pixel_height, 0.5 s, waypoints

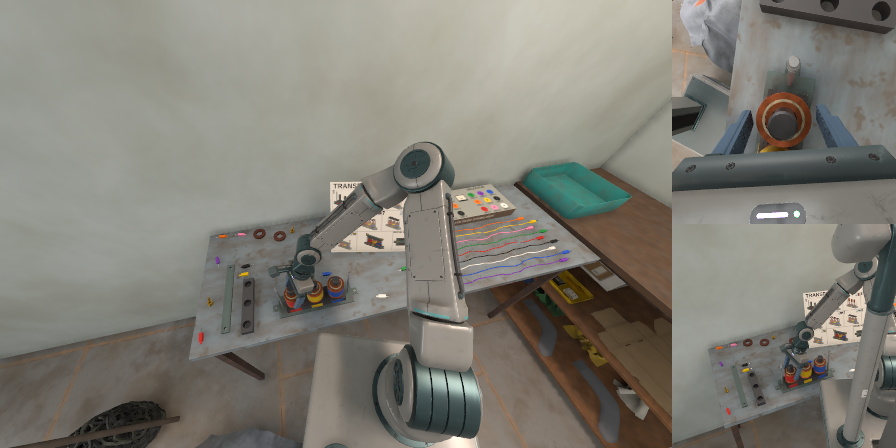R -145 725 322, -31 94 -16, -47 0 88, 74. Base. Head 6 49. Camera 811, 0 75 66, 100 0 0

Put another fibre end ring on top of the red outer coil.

R291282141501500499500 E501500
